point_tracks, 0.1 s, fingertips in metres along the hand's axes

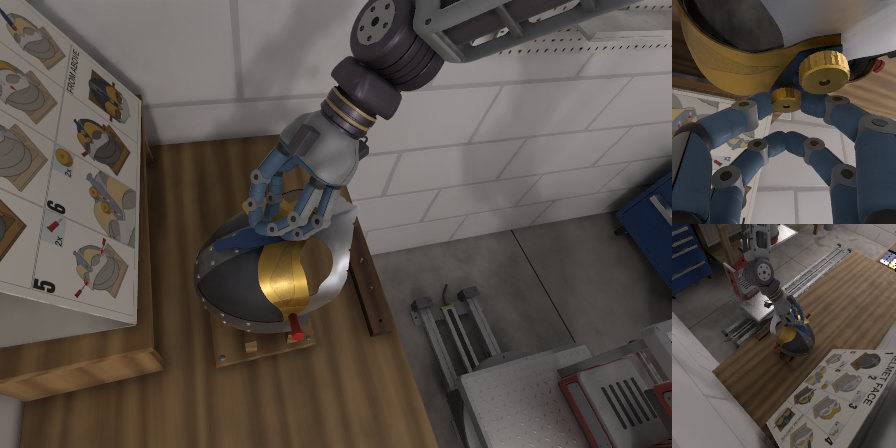R -82 -5 501, -58 72 38, 64 69 -33, 17, tips 18 -14 145, 18 19 145, -18 5 145, -18 -3 146. Base. Camera 702, 15 -53 -83
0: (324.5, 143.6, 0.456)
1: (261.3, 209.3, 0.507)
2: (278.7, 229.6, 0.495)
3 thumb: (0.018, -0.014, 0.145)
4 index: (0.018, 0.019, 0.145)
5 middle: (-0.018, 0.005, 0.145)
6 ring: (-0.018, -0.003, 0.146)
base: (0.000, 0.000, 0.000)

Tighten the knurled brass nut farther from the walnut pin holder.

0: (327.3, 144.7, 0.453)
1: (265.9, 211.7, 0.505)
2: (275.2, 224.3, 0.497)
3 thumb: (0.019, 0.020, 0.124)
4 index: (0.018, -0.028, 0.113)
5 middle: (-0.018, -0.039, 0.107)
6 ring: (-0.018, 0.042, 0.105)
